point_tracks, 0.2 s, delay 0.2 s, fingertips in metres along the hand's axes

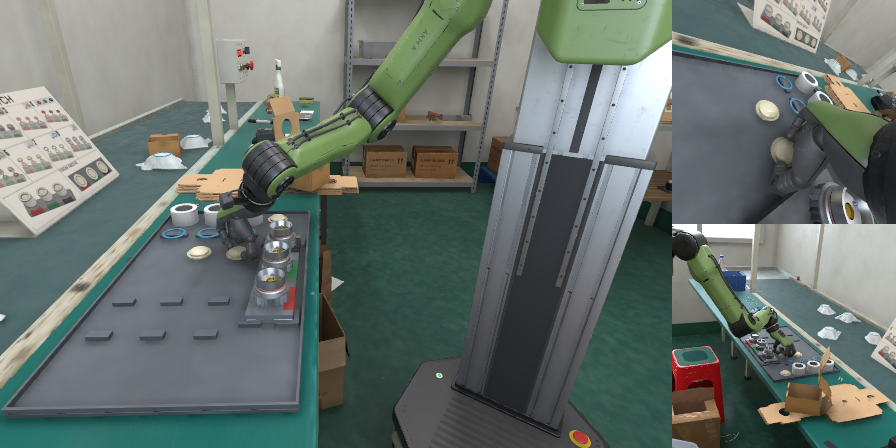R -192 60 766, -1 91 41, -70 -30 65, 24, tips 17 19 107, 17 73 108, 6 43 74, -10 40 66. Base. Camera 1150, 1 -90 -43
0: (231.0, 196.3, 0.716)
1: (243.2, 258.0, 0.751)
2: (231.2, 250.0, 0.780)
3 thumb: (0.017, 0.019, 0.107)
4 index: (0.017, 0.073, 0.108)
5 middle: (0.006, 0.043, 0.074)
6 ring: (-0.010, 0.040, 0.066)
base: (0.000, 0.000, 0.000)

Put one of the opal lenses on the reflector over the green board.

0: (231.5, 189.4, 0.709)
1: (241.4, 250.5, 0.750)
2: (233.2, 245.2, 0.769)
3 thumb: (0.016, 0.025, 0.105)
4 index: (0.017, 0.066, 0.105)
5 middle: (0.006, 0.043, 0.071)
6 ring: (-0.010, 0.040, 0.063)
